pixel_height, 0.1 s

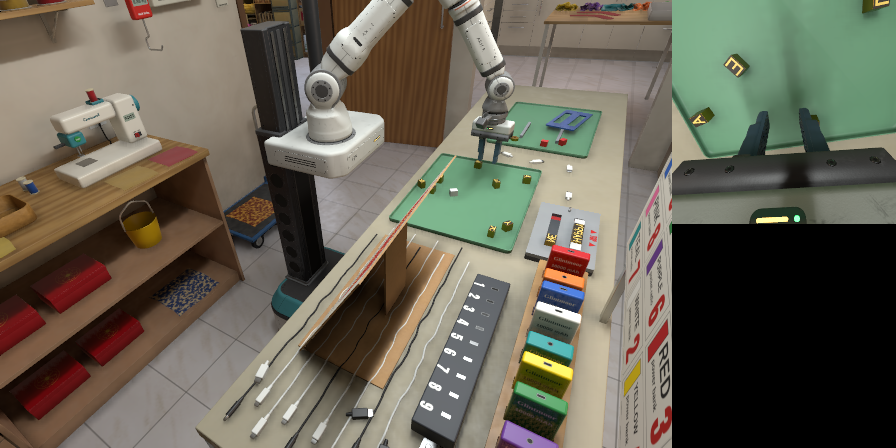R 432 578 1076, 1 100 -1, -79 1 61, 34. Base. Camera 642, -5 59 80, 100 9 0

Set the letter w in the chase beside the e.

R481153057501501500500 B500500500
